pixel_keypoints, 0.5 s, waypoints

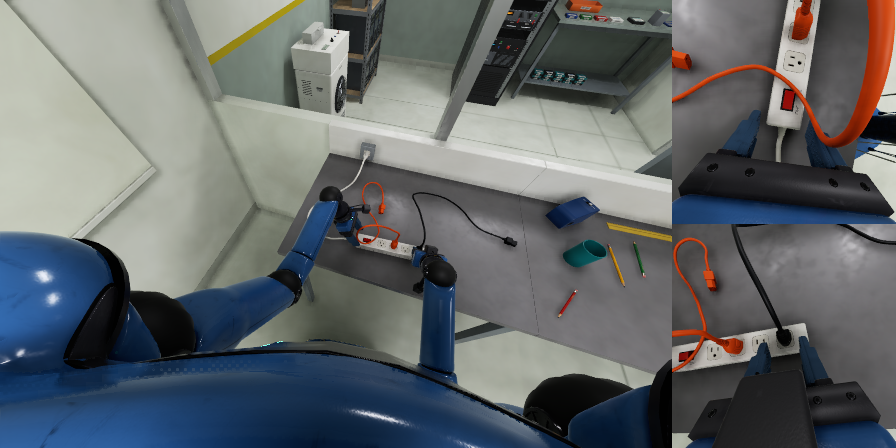R 307 103 802, 16 -13 98, 97 22 -13, 42. L 84 45 879, 45 59 67, -25 81 -53, 64. Base. Camera 810, 0 -55 -83

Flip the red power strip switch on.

R606541352581530379605538376 L510473483522511493524497470 B500500500
